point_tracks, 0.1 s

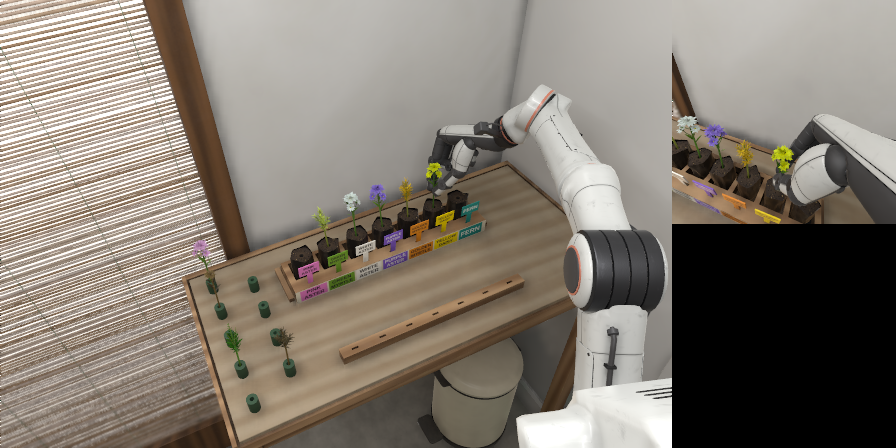R 224 -85 1193, -34 79 52, -40 -62 68, 0, tips 22 56 176, 23 75 178, 9 64 89, -15 60 80, -31 59 72. Base. Camera 918, -8 -72 -68
0: (459.2, 138.6, 1.130)
1: (437.1, 187.6, 1.186)
2: (432.4, 182.5, 1.200)
3: (0.022, 0.056, 0.176)
4: (0.023, 0.075, 0.178)
5: (0.009, 0.064, 0.089)
6: (-0.015, 0.060, 0.080)
7: (-0.031, 0.059, 0.072)
base: (0.000, 0.000, 0.000)

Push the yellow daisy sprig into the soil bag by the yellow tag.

0: (459.0, 140.9, 1.134)
1: (437.0, 189.6, 1.190)
2: (432.3, 184.5, 1.204)
3: (0.022, 0.063, 0.174)
4: (0.024, 0.069, 0.175)
6: (-0.015, 0.061, 0.079)
7: (-0.030, 0.059, 0.072)
